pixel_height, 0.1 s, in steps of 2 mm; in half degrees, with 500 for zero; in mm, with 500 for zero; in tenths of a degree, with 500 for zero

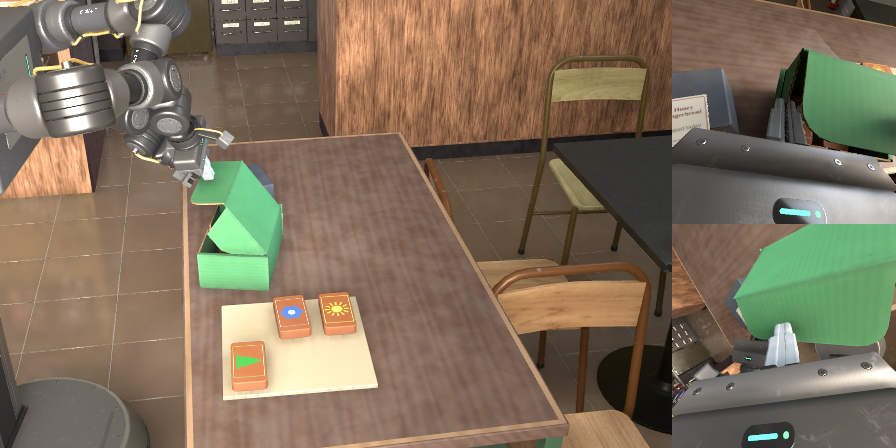R -256 762 1510, 19 86 48, -5 50 -87, 0. L -226 840 1598, 82 57 -5, -5 -1 -100, 2. Base. Camera 1824, 0 50 86, 100 0 0

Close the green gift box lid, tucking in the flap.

R207166538498501499500 L229186492500499500514 B500500500
